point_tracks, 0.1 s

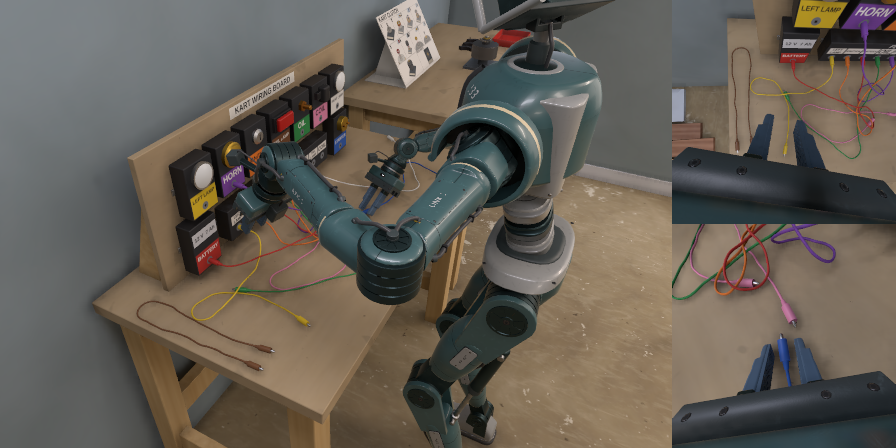R 93 -46 1528, -53 84 10, -61 -47 64, 28. L -164 -2 1033, -36 50 79, 69 -43 59, 28. Base. Camera 882, -1 -81 -59
0: (388.3, 173.1, 1.516)
1: (371.6, 211.2, 1.513)
2: (361.0, 203.9, 1.544)
10: (268.1, 188.9, 0.939)
11: (262.1, 217.1, 1.047)
12: (243.5, 227.3, 1.019)
base: (0.000, 0.000, 0.000)

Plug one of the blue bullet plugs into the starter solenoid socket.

0: (388.0, 173.5, 1.516)
1: (368.3, 209.5, 1.522)
2: (363.8, 206.4, 1.535)
10: (268.0, 189.0, 0.939)
11: (262.0, 217.2, 1.047)
12: (243.5, 227.4, 1.019)
base: (0.000, 0.000, 0.001)
